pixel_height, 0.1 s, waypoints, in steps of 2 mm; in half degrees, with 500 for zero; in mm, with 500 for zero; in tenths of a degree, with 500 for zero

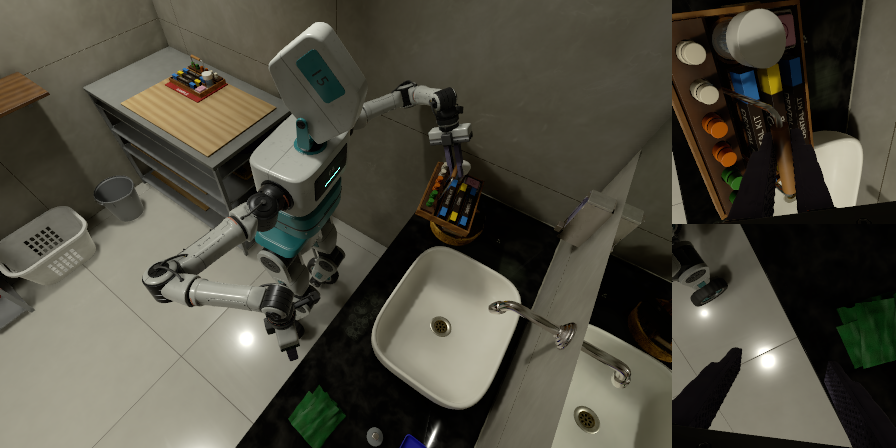R -119 974 320, 0 100 0, 32 0 -95, 87. L 432 865 867, 32 86 -39, 80 -47 -38, 15. Base. Camera 2007, 1 80 60, 100 -1 0

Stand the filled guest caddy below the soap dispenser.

R288339516500499500500 L455171573500500500485 B541497440
